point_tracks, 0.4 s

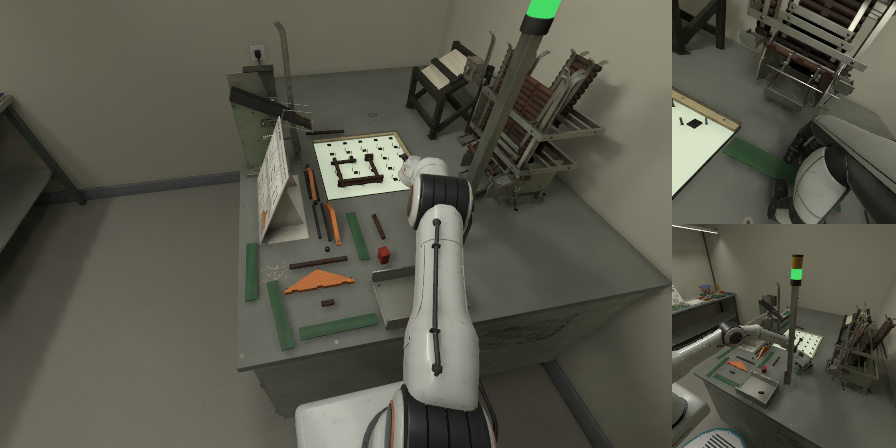R 357 -59 1199, -4 52 85, 98 -14 13, 15, tips 24 40 154, 25 91 157, 9 62 91, -14 58 81, -31 59 73. Base. Head -12 47. Camera 1642, 0 -68 -73
0: (438.6, 188.4, 1.097)
1: (424.0, 208.3, 1.197)
2: (432.7, 207.1, 1.201)
3: (0.024, 0.040, 0.154)
4: (0.025, 0.091, 0.157)
5: (0.009, 0.062, 0.091)
6: (-0.014, 0.058, 0.081)
7: (-0.031, 0.059, 0.073)
base: (0.000, 0.000, 0.000)
head: (-0.208, 0.821)

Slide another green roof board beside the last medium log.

0: (427.0, 190.9, 1.087)
1: (415.0, 210.7, 1.188)
2: (420.3, 209.9, 1.191)
3: (0.025, 0.045, 0.153)
4: (0.025, 0.086, 0.155)
5: (0.009, 0.064, 0.089)
6: (-0.014, 0.060, 0.080)
7: (-0.031, 0.060, 0.072)
head: (-0.205, 0.819)
